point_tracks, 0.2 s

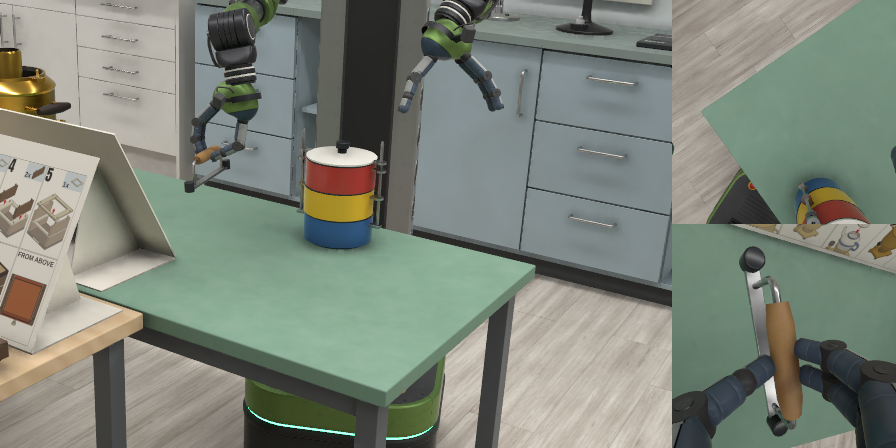R -244 -141 1893, -48 83 29, -83 -53 14, 13, tips 0 -14 144, 12 15 146, -12 17 146. L 199 -201 1697, 7 100 -1, -95 6 -32, 126, tips 0 88 137, 12 -87 139, -12 -87 138. Base. Camera 670, 5 -94 -33
0: (236.9, 96.2, 1.858)
1: (215.7, 154.4, 1.890)
2: (201.6, 145.3, 1.895)
3: (0.000, -0.014, 0.144)
4: (0.012, 0.015, 0.146)
5: (-0.012, 0.017, 0.146)
10: (445.0, 38.1, 1.698)
11: (411.0, 108.1, 1.673)
12: (487.5, 106.0, 1.720)
13: (0.000, 0.088, 0.137)
14: (0.012, -0.087, 0.139)
15: (-0.012, -0.087, 0.138)
base: (0.000, 0.000, 0.000)

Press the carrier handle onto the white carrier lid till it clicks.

0: (237.0, 88.3, 1.853)
1: (213.0, 145.0, 1.886)
2: (204.4, 139.5, 1.889)
3: (0.000, 0.013, 0.130)
4: (0.012, -0.007, 0.136)
5: (-0.012, -0.010, 0.133)
10: (445.7, 29.3, 1.693)
11: (411.6, 99.4, 1.668)
12: (488.3, 97.6, 1.715)
14: (0.012, -0.086, 0.139)
15: (-0.012, -0.088, 0.138)
